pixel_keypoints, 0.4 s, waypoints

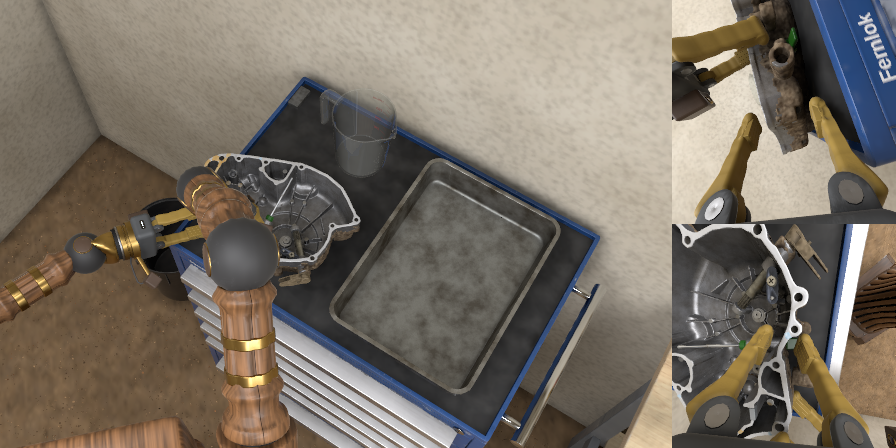R -146 33 1444, 33 42 84, -68 73 -10, 29. L -248 -6 1474, 91 -27 31, -14 49 86, 62. Camera 1377, 2 -45 -89

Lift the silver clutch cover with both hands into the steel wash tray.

R389487506428515506409544506 L315515506378504506379471506
